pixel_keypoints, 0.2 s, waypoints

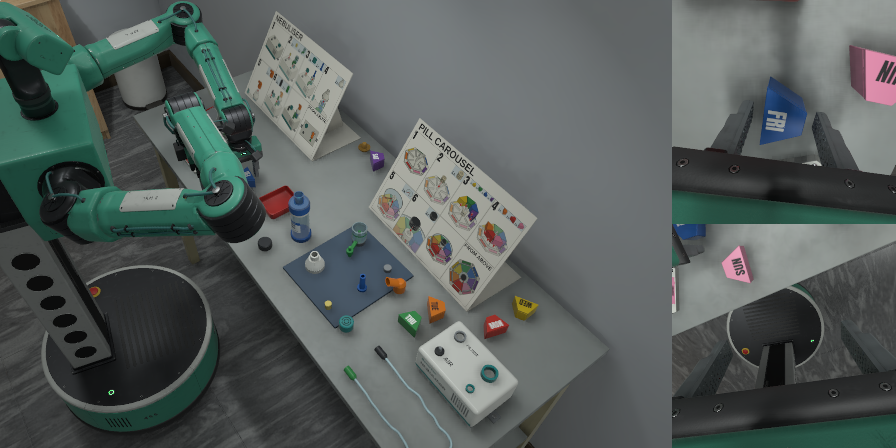R -344 -123 1465, -1 65 76, 39 71 -59, 110. L -271 -143 1710, -1 66 75, -89 33 -30, 60. Base. Camera 1239, 1 -65 -76

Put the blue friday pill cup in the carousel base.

R356374500 L404381500401431503417423498
